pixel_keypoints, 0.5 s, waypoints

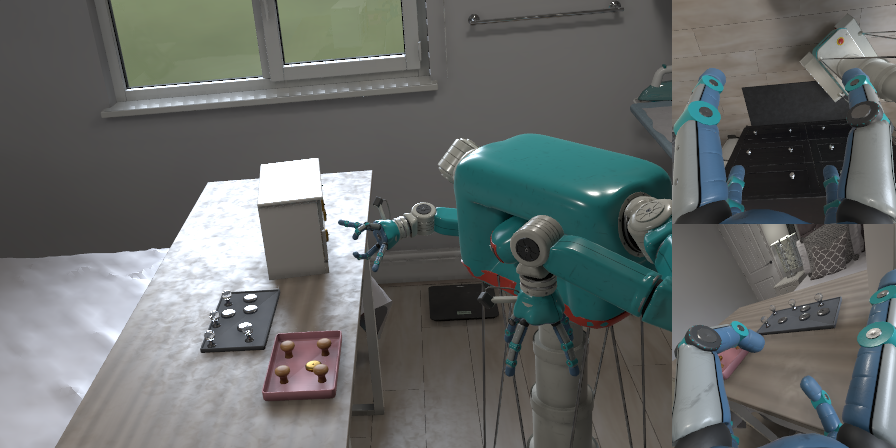R 46 59 2158, -89 34 -29, 3 70 71, 50, tips 0 -31 112, 95 0 110, 0 32 112, -96 0 108. L 352 222 1412, 12 91 40, -57 -26 78, 126, tips 0 73 123, 73 0 123, 0 -73 123, -73 0 123. Base. Camera 1065, -11 -91 -41

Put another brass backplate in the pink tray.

R544459547500448566503484559t500499501i501500499m500500500r501500500 L700599500 B500500500
